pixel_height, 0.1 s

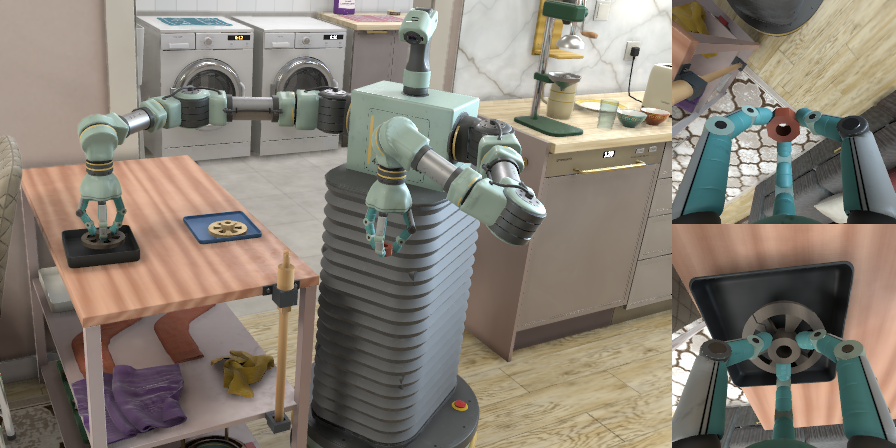R -505 732 1652, 0 100 0, 98 0 -20, 30, tips 0 -23 146, 20 11 145, -19 11 145. L 146 641 1456, 0 100 0, 98 0 20, 30, tips 0 23 146, 20 -11 146, -19 -11 145. Base. Camera 784, 3 38 93, 100 -7 0

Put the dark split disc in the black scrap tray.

R102234044500500500485t500515493i482489490m516490491 L383246143500500500485t500480490i474515484m526515483 B500500500
